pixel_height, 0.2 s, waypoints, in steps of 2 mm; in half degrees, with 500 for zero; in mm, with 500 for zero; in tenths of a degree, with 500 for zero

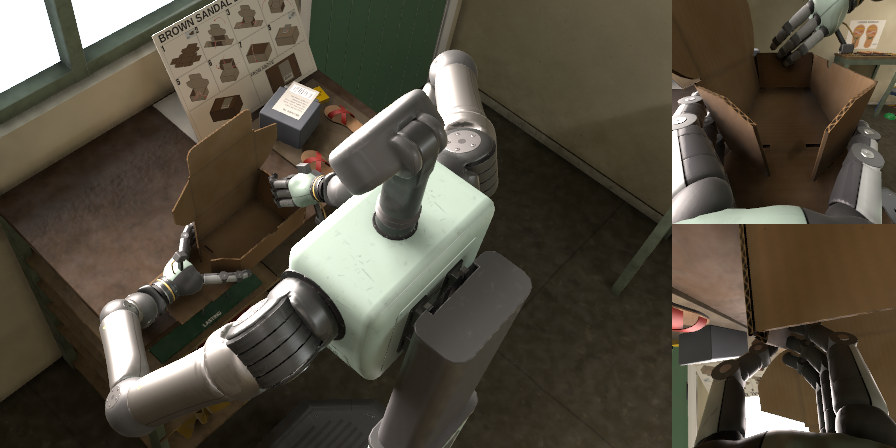R -10 1421 1116, -59 62 52, -71 -9 -70, 6, tips 0 -15 144, 23 12 146, 0 9 147, -23 4 145. L -140 1475 965, 66 5 75, 74 9 -67, 126, tips 0 87 138, 23 -85 141, 0 -80 144, -23 -77 145. Base. Camera 2348, 7 81 58, 100 -8 0

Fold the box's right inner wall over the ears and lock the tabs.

R280184462501499499494t500509497i500497499m500491497r500498500 L220250433506500493500t500497502i500502501m500504502r500500500 B500500500
